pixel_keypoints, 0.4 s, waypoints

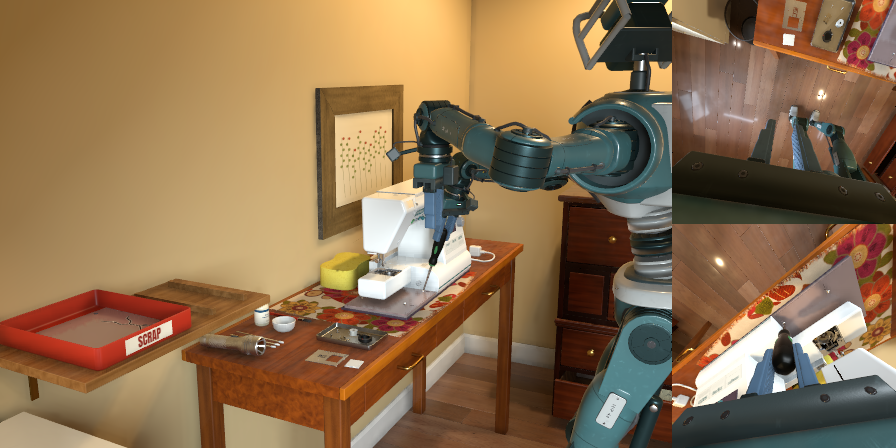R 291 33 1889, -23 90 37, -79 5 -61, 25. L 197 -6 1380, 1 98 22, 49 -20 85, 24. Base. Camera 1382, -2 -98 -21

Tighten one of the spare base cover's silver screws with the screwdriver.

R616456501603514498604518503 L597406500601491502592498498
